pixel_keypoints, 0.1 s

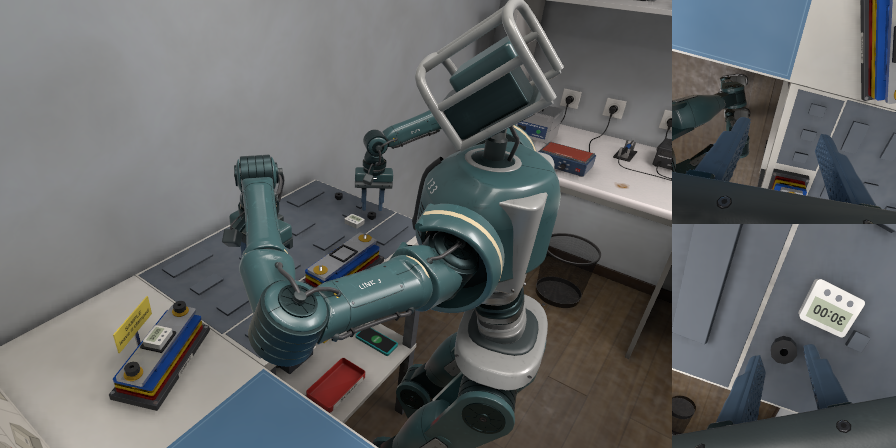R 111 -54 1590, -1 85 53, -100 -3 3, 38. L -134 93 967, -1 84 54, -79 -34 51, 63. Base. Camera 849, 2 -84 -54

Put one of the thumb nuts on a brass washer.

R537422501544475501526473501 B500500500
